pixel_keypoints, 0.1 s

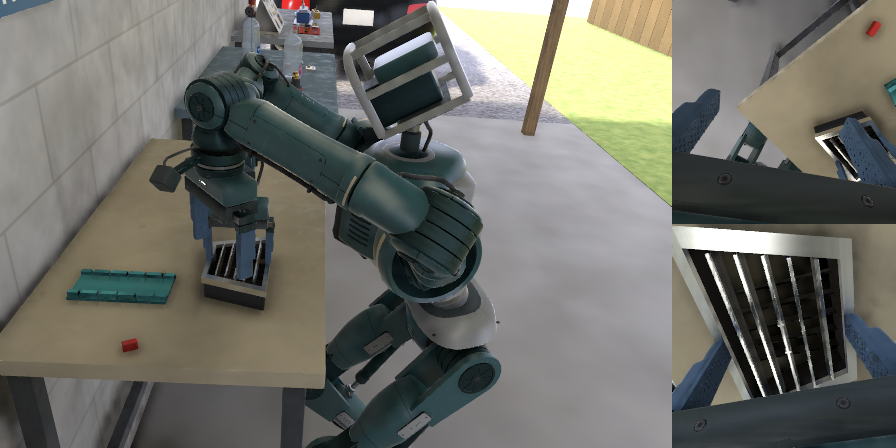R -190 61 1096, -7 87 48, -100 -5 -6, 104. L -158 34 771, -8 87 48, -63 -42 65, 110. Base. Camera 656, 7 -87 -48

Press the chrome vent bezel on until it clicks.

R402477508435559508370554508 L382417499362507500409569499 B500500500
